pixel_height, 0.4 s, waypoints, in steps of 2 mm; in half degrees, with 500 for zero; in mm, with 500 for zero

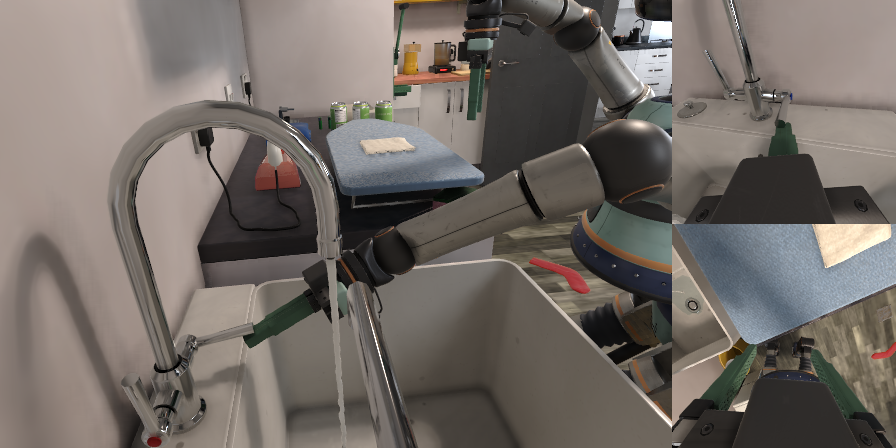R 284 158 865, 0 100 0, 41 0 91, 80. L -132 360 424, -88 34 -34, -36 0 93, 0. Camera 1262, -2 43 90, 100 6 0

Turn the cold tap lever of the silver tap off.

R474109552 L236310474500500501501
